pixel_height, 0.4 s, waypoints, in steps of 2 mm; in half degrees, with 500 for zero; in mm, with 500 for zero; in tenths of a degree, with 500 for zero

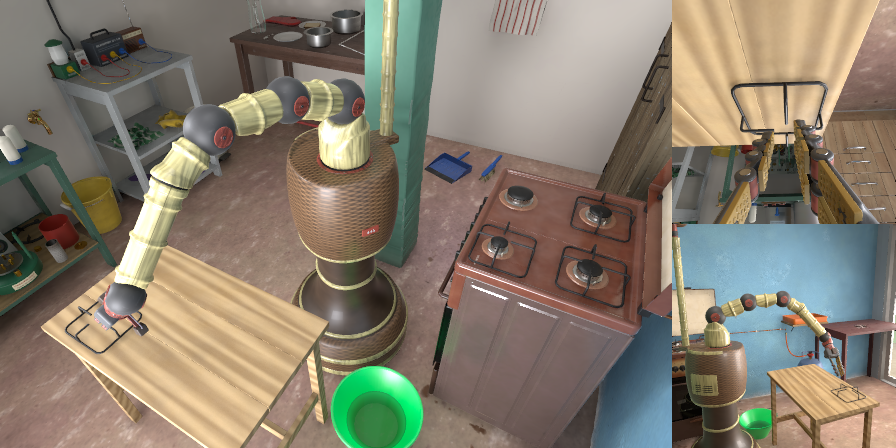R -662 908 682, -58 73 35, -51 1 -86, 24. Base. Camera 1658, -3 66 75, 100 4 0

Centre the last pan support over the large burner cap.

R111327341499500501500
